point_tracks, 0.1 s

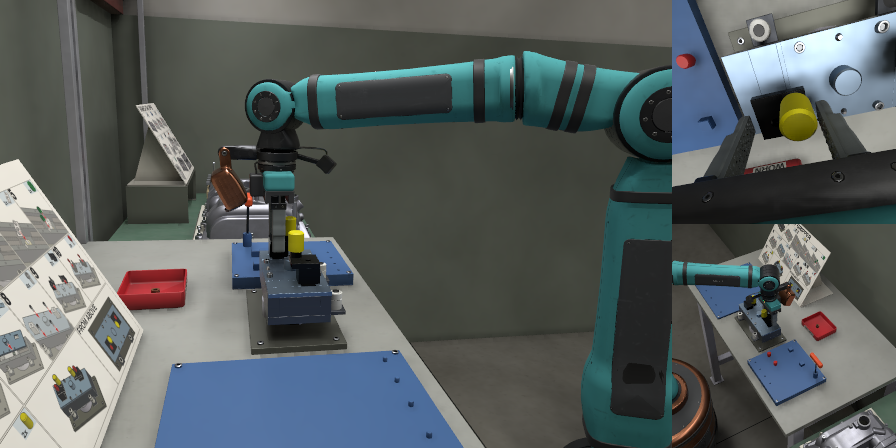R -102 26 916, -3 97 23, 19 23 -95, 62. Camera 1241, 3 -97 -23
0: (275.9, 168.8, 0.888)
1: (273.7, 232.3, 0.955)
2: (277.8, 244.7, 0.876)

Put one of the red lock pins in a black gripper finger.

0: (276.0, 160.5, 0.885)
1: (273.8, 224.9, 0.952)
2: (277.9, 236.7, 0.873)
